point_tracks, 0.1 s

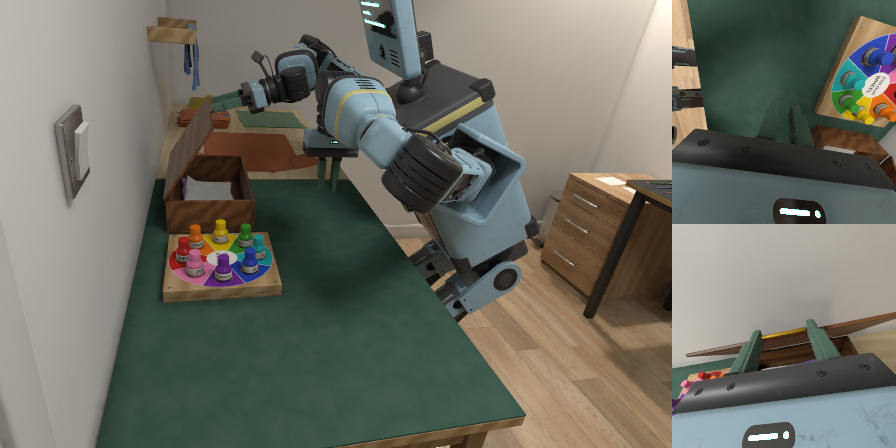R -301 -302 1148, -95 29 -14, -26 -46 85, 60. L -20 -84 1001, -10 89 45, -96 3 -27, 15. Base. Camera 551, 11 -89 -44
0: (261.5, 91.2, 1.164)
1: (216.0, 107.0, 1.114)
2: (214.7, 99.6, 1.182)
10: (331.2, 131.3, 0.948)
11: (318.0, 184.8, 0.996)
12: (333.6, 184.7, 1.006)
base: (0.000, 0.000, 0.000)

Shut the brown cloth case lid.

0: (262.9, 91.8, 1.165)
1: (217.7, 107.7, 1.120)
2: (216.4, 101.0, 1.179)
10: (331.3, 131.3, 0.948)
11: (318.0, 184.7, 0.996)
12: (333.7, 184.7, 1.006)
